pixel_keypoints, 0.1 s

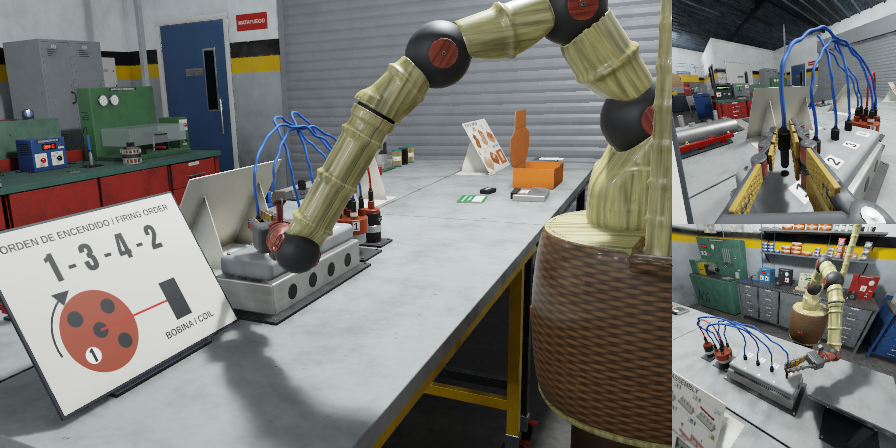R -169 -5 1346, -36 -19 91, 93 -12 34, 18. Base. Camera 480, -4 -97 -22

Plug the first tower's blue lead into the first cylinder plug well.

R439516500417498501430496499 B500500500
